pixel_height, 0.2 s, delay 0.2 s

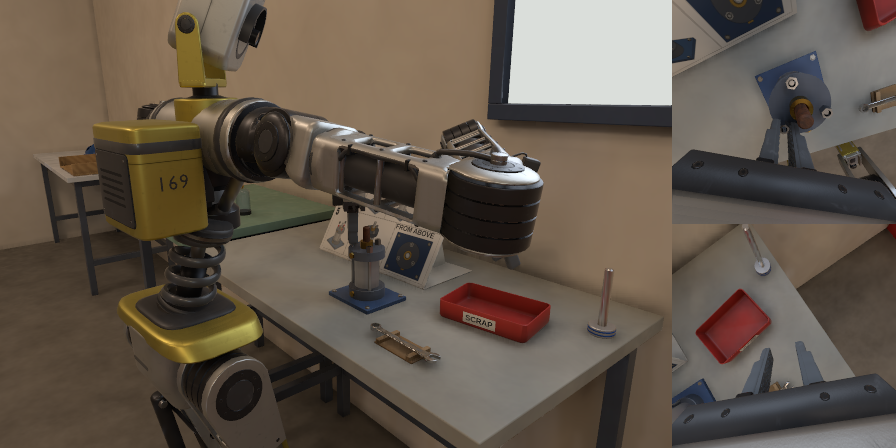R 276 275 777, 39 91 11, 28 0 -96, 32. L 32 327 1079, 0 100 0, 5 0 -100, 12. Base. Camera 473, 0 26 96, 100 2 0

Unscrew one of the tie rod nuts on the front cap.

R503255199500500500500 L352236146500389500488 B500500500
